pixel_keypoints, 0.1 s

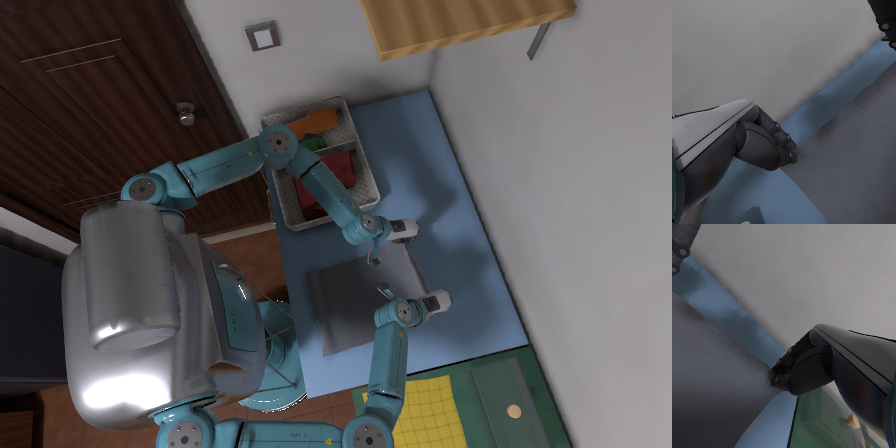R 267 218 1086, 23 31 92, 92 -38 -10, 1, tips 13 34 125, 21 48 125, 5 52 126. L 204 45 1161, 23 31 92, -92 37 10, 0, tips 13 -35 125, 21 -50 125, 4 -50 125. Base. Camera 2044, -7 -37 -93

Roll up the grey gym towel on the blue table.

R603607521603618519607616519t505530487i499484492m500490495 L573504521573523519579520518t505470488i498519491m501509495 B500500500
